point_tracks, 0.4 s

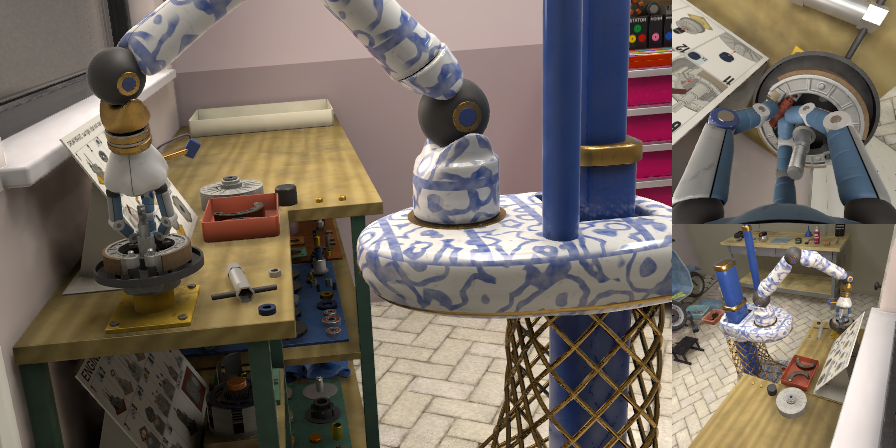R -277 15 1149, 3 83 56, 10 55 -83, 6, tips 0 -16 146, 6 6 143, -6 6 143. Camera 1225, -7 -96 -28
0: (133.5, 162.9, 1.082)
1: (148.7, 228.6, 1.159)
2: (147.0, 238.4, 1.138)
3: (0.000, -0.016, 0.146)
4: (0.006, 0.006, 0.143)
5: (-0.006, 0.006, 0.143)

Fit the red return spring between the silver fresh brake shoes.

0: (133.2, 161.6, 1.082)
1: (149.3, 223.7, 1.168)
2: (146.3, 241.3, 1.130)
3: (0.000, -0.020, 0.147)
4: (0.020, 0.011, 0.147)
5: (-0.019, 0.011, 0.147)
